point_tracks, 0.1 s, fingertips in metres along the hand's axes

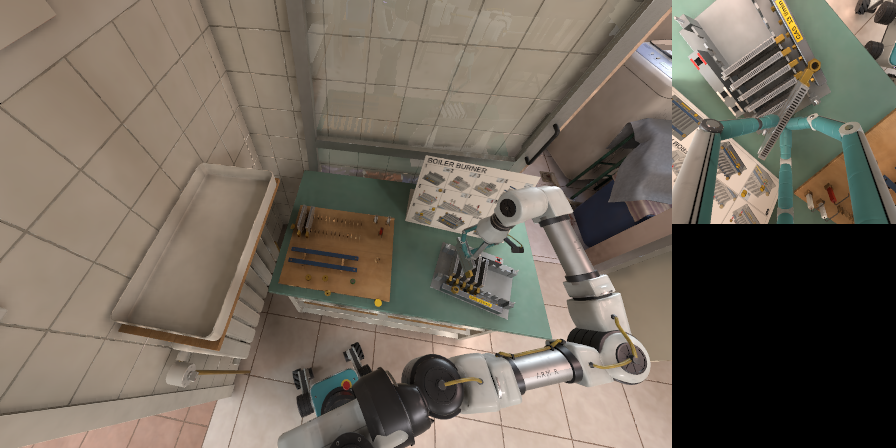R 460 98 880, 1 50 87, -100 4 -2, 6, tips 0 -13 199, 6 6 197, -5 6 198. Base. Camera 992, -1 -50 -86
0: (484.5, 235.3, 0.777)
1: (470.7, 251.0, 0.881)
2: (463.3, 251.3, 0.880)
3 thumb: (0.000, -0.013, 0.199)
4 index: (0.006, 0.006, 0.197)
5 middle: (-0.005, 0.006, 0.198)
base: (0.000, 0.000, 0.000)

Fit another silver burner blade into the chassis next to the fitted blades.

0: (506.3, 242.1, 0.765)
1: (489.2, 258.0, 0.868)
2: (483.1, 256.8, 0.870)
3 thumb: (0.000, -0.004, 0.196)
4 index: (0.002, 0.000, 0.195)
5 middle: (-0.002, -0.001, 0.195)
